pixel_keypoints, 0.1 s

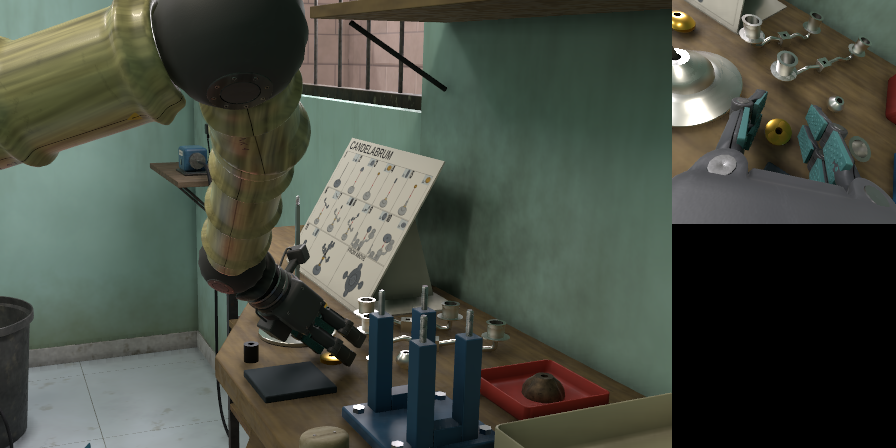R -2 169 1209, 57 54 63, 66 15 -73, 53. Camera 1259, 1 -98 -20

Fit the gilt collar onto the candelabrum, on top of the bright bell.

R449614501483662501516681501
